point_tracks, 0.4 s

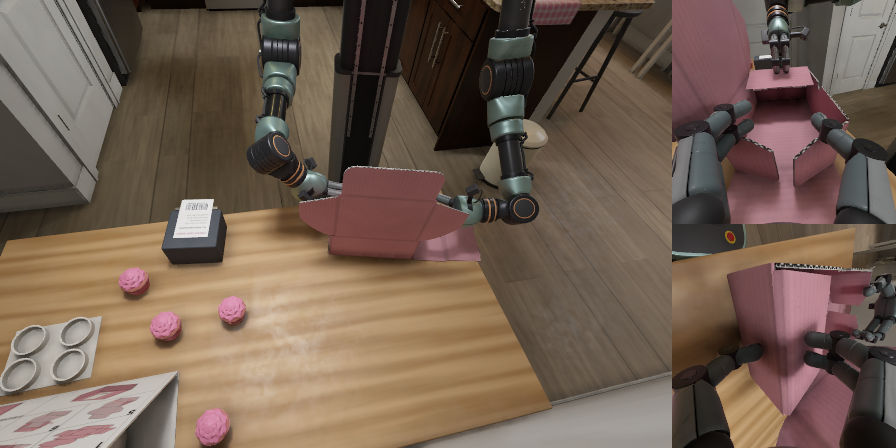R 5 -32 828, 61 48 63, 79 -34 -50, 40, tips 0 -30 129, 12 27 130, -12 28 130. L 204 -30 817, -99 1 12, 7 -74 67, 65, tips 0 39 146, 12 -43 147, -12 -42 147. Base. Camera 1506, 6 -58 -81
0: (305.2, 183.5, 0.752)
1: (327.5, 214.4, 0.843)
2: (346.6, 205.8, 0.812)
3: (0.000, -0.030, 0.129)
4: (0.012, 0.027, 0.130)
5: (-0.012, 0.028, 0.130)
10: (467.2, 209.9, 0.802)
11: (415.4, 199.1, 0.846)
12: (418.6, 223.3, 0.789)
13: (0.000, 0.039, 0.146)
14: (0.012, -0.043, 0.147)
15: (-0.012, -0.042, 0.147)
base: (0.000, 0.000, 0.000)

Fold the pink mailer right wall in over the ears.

0: (309.0, 188.6, 0.764)
1: (326.9, 219.1, 0.859)
2: (348.1, 211.2, 0.829)
4: (0.012, 0.030, 0.131)
5: (-0.012, 0.030, 0.131)
10: (465.5, 210.7, 0.811)
11: (414.3, 198.8, 0.856)
12: (417.4, 225.2, 0.797)
13: (0.000, 0.044, 0.146)
14: (0.012, -0.044, 0.147)
15: (-0.012, -0.044, 0.147)
